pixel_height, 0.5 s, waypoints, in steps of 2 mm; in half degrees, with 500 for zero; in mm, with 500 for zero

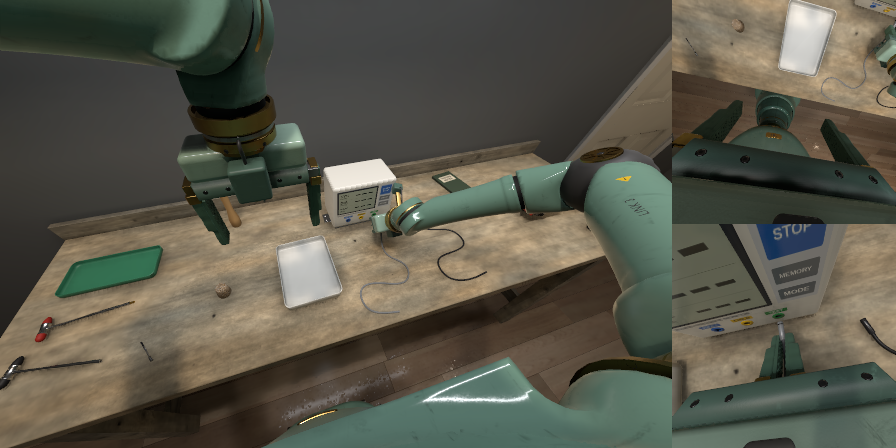R 139 530 492, -18 76 62, 96 0 29, 6. L -88 222 204, 0 100 0, 96 0 28, 110. Camera 1415, 0 74 68, 100 0 0

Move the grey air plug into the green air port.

R377221443500500500494 L269223597
